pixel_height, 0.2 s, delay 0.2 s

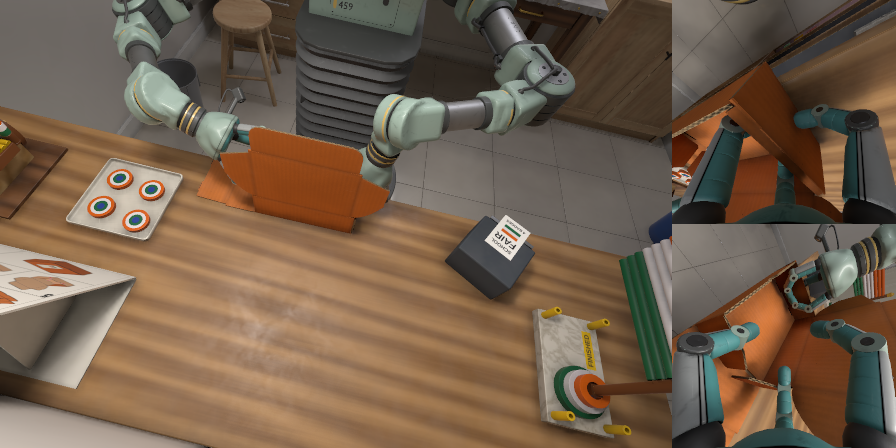R -77 547 444, 89 41 -21, 4 -52 -85, 68, tips 0 -39 144, 36 21 144, -39 23 145. L 101 614 410, -21 98 -2, 96 20 -21, 4, tips 0 21 132, 2 0 133, -7 -1 132. Base. Camera 633, 9 87 49, 99 -11 0

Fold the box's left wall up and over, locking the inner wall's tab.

R273163069503500498514t500487502i500500500m488492500 L351195017501500500512t500482487i475513473m525512476
